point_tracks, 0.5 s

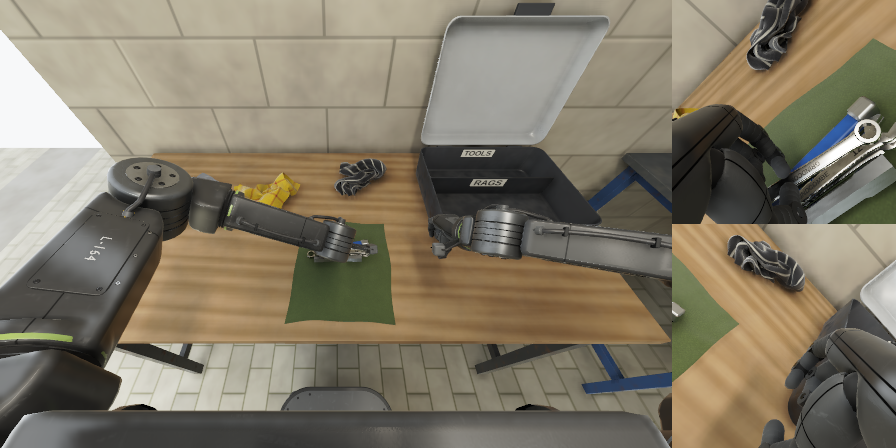R 229 47 577, 0 61 79, -8 -79 61, 18, tips 14 18 90, 14 60 91, 5 37 62, -9 33 56, -18 32 50. L 5 63 669, -1 61 79, 5 79 -61, 1, tips 14 -29 91, 16 -46 91, 6 -38 53, -9 -36 47, -19 -35 43. Base. Head 0 52. Camera 608, 0 -61 -79
0: (452.4, 209.7, 0.482)
1: (435.7, 250.1, 0.566)
2: (430.6, 236.5, 0.588)
3: (0.014, 0.018, 0.090)
4: (0.014, 0.060, 0.091)
5: (0.005, 0.037, 0.062)
6: (-0.009, 0.033, 0.056)
7: (-0.018, 0.032, 0.050)
10: (337.4, 218.6, 0.574)
11: (337.1, 249.6, 0.663)
12: (336.6, 243.1, 0.675)
13: (0.014, -0.029, 0.091)
14: (0.016, -0.046, 0.091)
15: (0.006, -0.038, 0.053)
16: (-0.009, -0.036, 0.047)
17: (-0.019, -0.035, 0.043)
base: (0.000, 0.000, 0.000)
head: (0.000, 0.907)

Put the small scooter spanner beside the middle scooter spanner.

0: (452.2, 209.7, 0.482)
1: (435.5, 250.1, 0.565)
2: (430.4, 236.5, 0.588)
6: (-0.009, 0.034, 0.055)
7: (-0.018, 0.032, 0.049)
10: (337.6, 218.8, 0.575)
11: (337.6, 249.7, 0.664)
12: (337.1, 243.5, 0.676)
13: (0.015, -0.035, 0.088)
14: (0.017, -0.042, 0.089)
16: (-0.009, -0.037, 0.046)
17: (-0.018, -0.035, 0.044)
